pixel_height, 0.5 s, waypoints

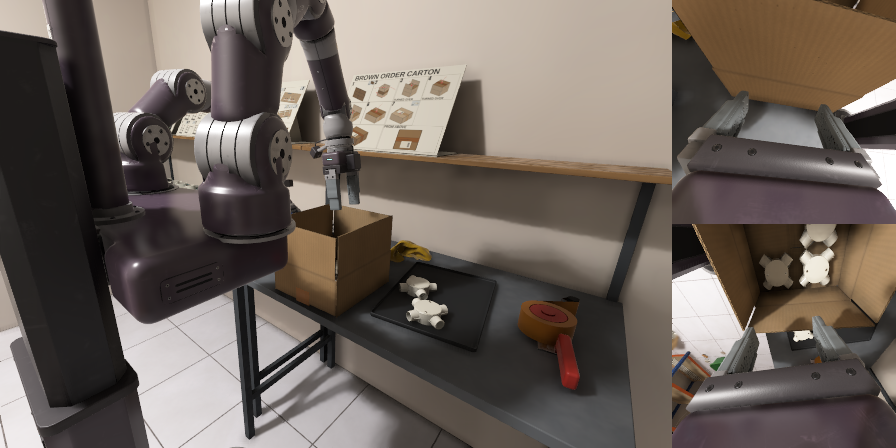R 27 185 764, 12 99 -12, 55 3 83, 76. L -121 330 947, 60 64 -48, -63 0 -78, 94. Base. Camera 456, 1 30 95, 100 -2 0

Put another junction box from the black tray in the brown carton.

R383209254504456516500 L295231125500500501500 B500500500
